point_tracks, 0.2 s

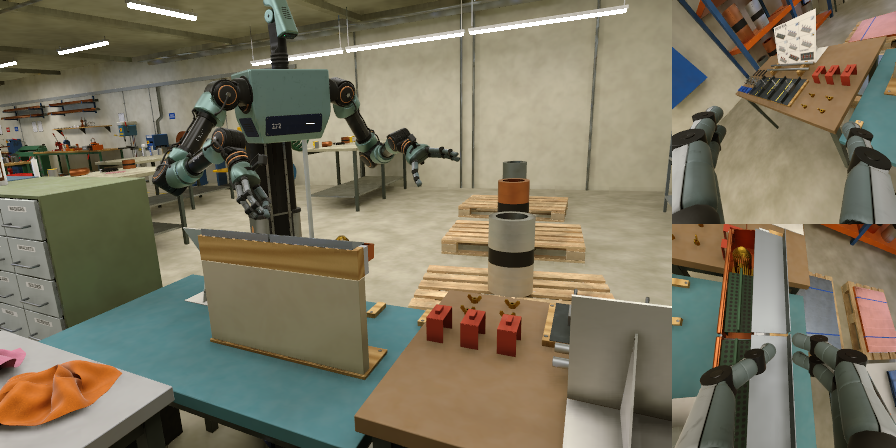R -191 -30 1153, 44 83 -34, -47 -11 -88, 17, tips 0 -18 146, 12 17 146, -12 17 146. L 329 -178 1471, 41 55 -73, -81 59 -2, 126, tips 0 75 145, 12 -74 147, -12 -74 147. Base. Camera 614, -6 -97 -23
0: (243.1, 173.9, 1.193)
1: (264.9, 212.2, 1.169)
2: (255.9, 210.3, 1.137)
3: (0.000, -0.018, 0.146)
4: (0.012, 0.017, 0.146)
5: (-0.012, 0.017, 0.146)
10: (415.9, 152.4, 1.559)
11: (417.8, 181.5, 1.470)
12: (453.9, 155.2, 1.472)
13: (0.000, 0.075, 0.145)
14: (0.012, -0.074, 0.147)
15: (-0.012, -0.074, 0.147)
base: (0.000, 0.000, 0.000)

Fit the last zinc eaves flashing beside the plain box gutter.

0: (249.9, 176.0, 1.219)
1: (277.0, 205.7, 1.176)
2: (267.2, 201.3, 1.141)
3: (0.000, -0.022, 0.146)
4: (0.012, 0.021, 0.146)
5: (-0.012, 0.021, 0.146)
10: (415.8, 152.3, 1.559)
11: (417.7, 181.4, 1.470)
12: (453.8, 155.2, 1.472)
